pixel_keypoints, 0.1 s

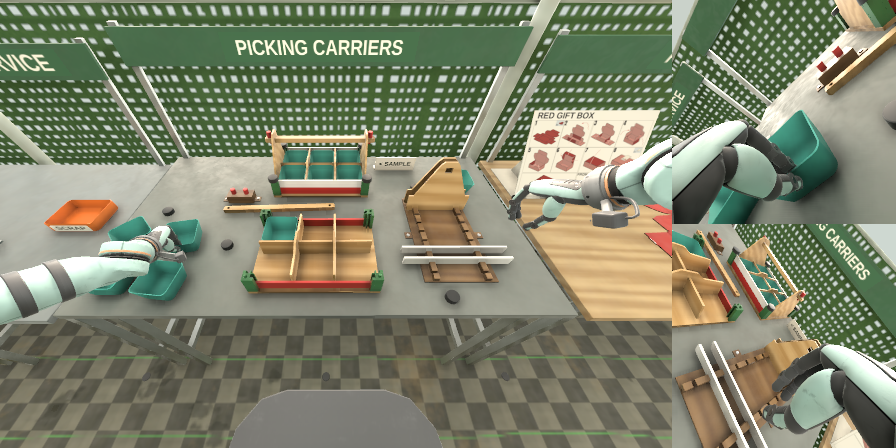R 362 -8 451, 0 66 75, -34 -71 62, 15, tips 12 25 104, 18 53 105, 3 53 105. L -448 61 651, -9 44 89, 32 86 -39, 0, tips 12 -31 105, 18 -42 105, 4 -46 105. Base. Head 0 42. Camera 577, 0 -66 -75

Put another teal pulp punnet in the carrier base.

R729416500690500504677485496t500500500i500500500m500501500 L313501490t501493497i500500499m499501500 B500500500
